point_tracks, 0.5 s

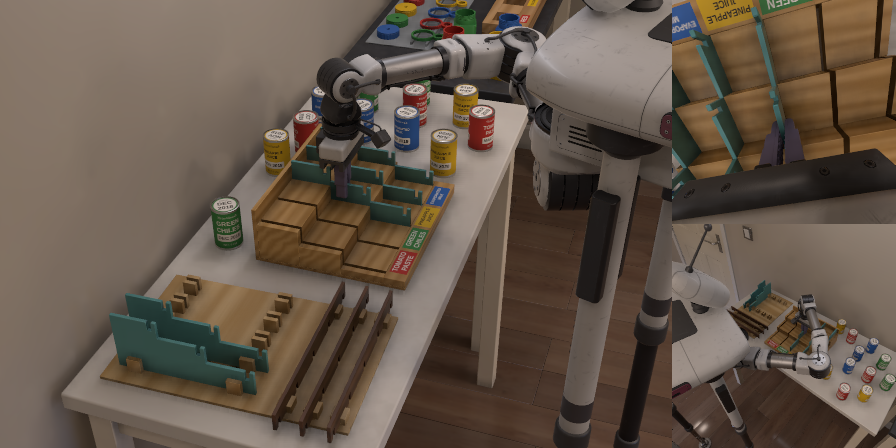R 14 -65 1802, 3 82 57, -35 55 -76, 5. Base. Camera 1056, -3 -82 -57
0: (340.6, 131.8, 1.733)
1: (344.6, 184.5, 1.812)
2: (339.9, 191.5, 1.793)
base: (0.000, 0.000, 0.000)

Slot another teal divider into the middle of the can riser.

0: (340.2, 136.6, 1.740)
1: (346.6, 186.4, 1.825)
2: (338.4, 198.7, 1.792)
